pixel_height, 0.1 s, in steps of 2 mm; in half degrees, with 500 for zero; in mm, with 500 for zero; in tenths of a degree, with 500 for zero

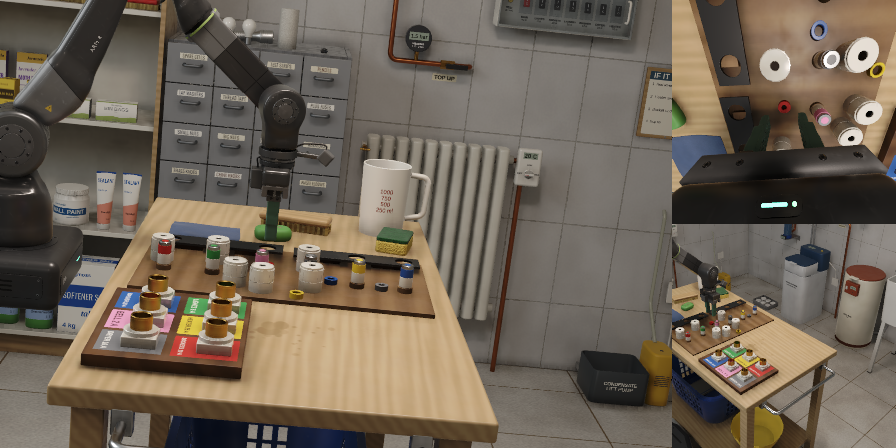R -65 517 1967, 0 100 0, 5 0 -100, 40. Base. Camera 1447, 3 24 97, 99 -10 0

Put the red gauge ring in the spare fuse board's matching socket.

R269236459500500500500
